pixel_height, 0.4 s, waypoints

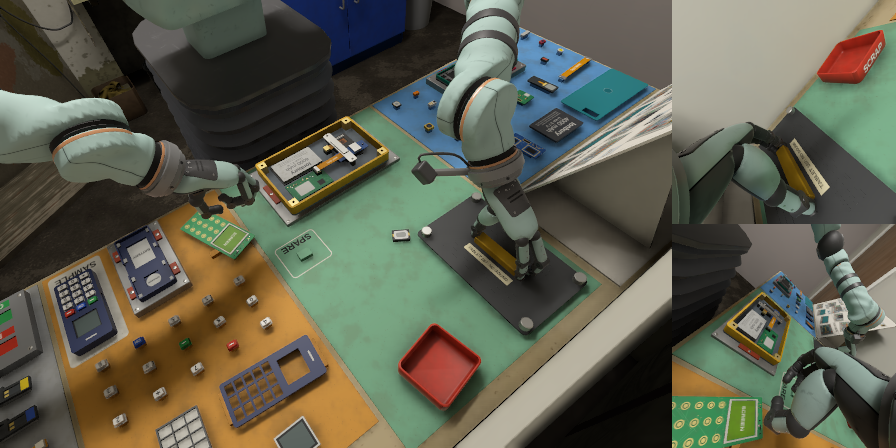R -185 429 352, 0 100 0, 94 1 34, 11, tips 14 22 91, 15 56 92, 5 37 62. L 184 479 294, 2 100 2, -57 -1 82, 69, tips 13 1 105, 18 -80 106, 4 -80 105. Base. Camera 500, -7 80 59, 100 9 0

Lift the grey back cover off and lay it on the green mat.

R232209071500500500501t500500500i499500500m500500499 L496252015500500500503t500501500i500498500m500499500 B500500500
